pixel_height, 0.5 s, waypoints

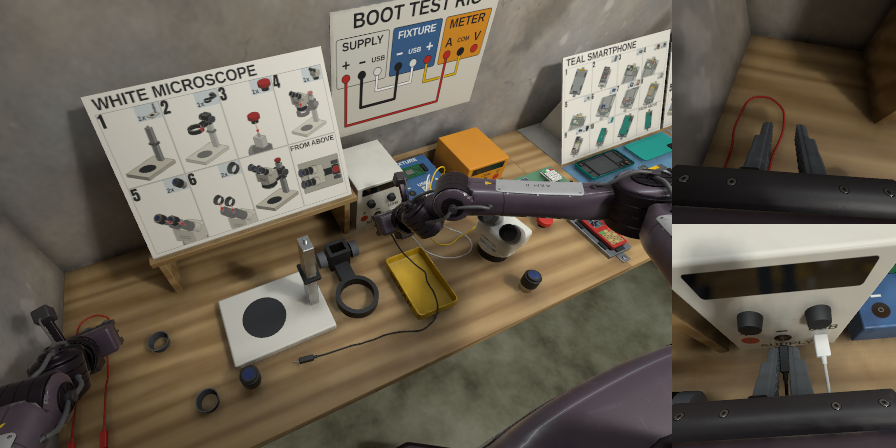R 109 713 609, -26 74 62, 92 0 40, 10. L -482 695 312, -35 67 65, 88 0 47, 24. Base. Camera 762, -1 77 64, 100 1 0

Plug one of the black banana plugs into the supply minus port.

R380214050500500500491 L096329067 B500500500
